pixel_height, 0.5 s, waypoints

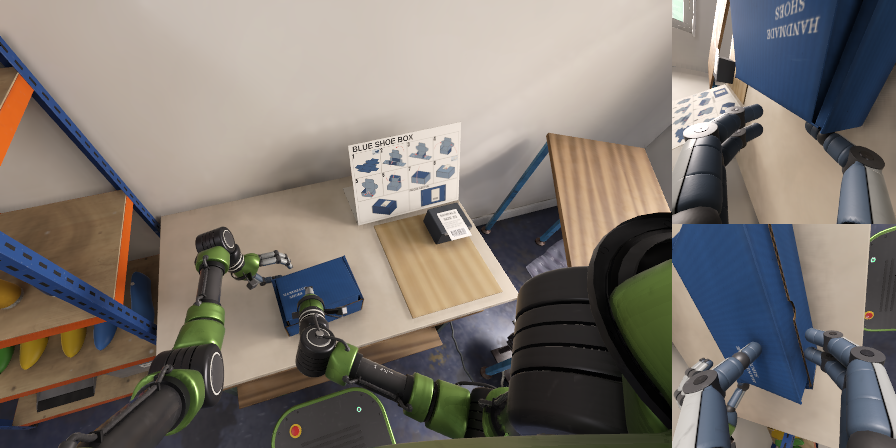R -65 847 279, -6 94 34, 15 35 -93, 47, tips 0 -34 146, 12 31 147, -12 30 147. L -164 874 415, 80 58 17, -49 79 -37, 46, tips 0 32 145, 12 -31 147, -12 -31 146. Base. Head -16 56. Camera 972, 0 83 56, 100 0 0

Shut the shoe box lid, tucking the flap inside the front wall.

R311315102480508498497t500503500i500500500m500501500 L282269099500501500501t500500500i500499500m500501500 B500500500 E500500
